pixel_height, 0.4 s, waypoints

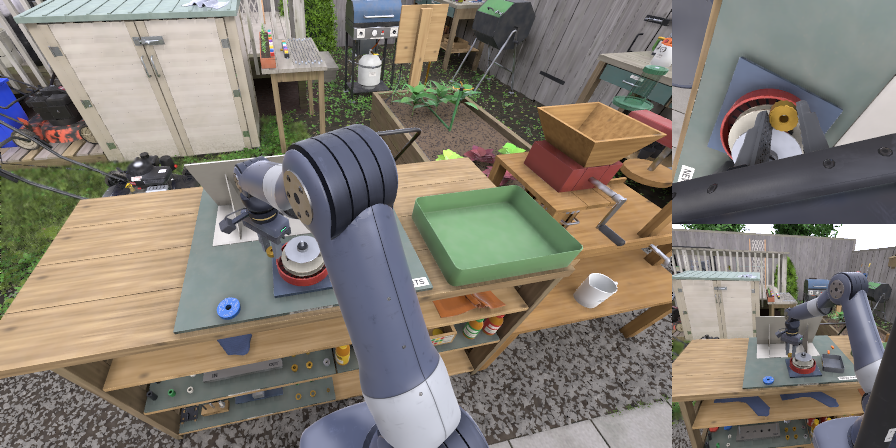R -162 569 490, 0 100 0, -82 0 57, 29. Base. Camera 690, 0 70 72, 100 0 0

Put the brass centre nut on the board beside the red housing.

R261263079500560500471 B500500500
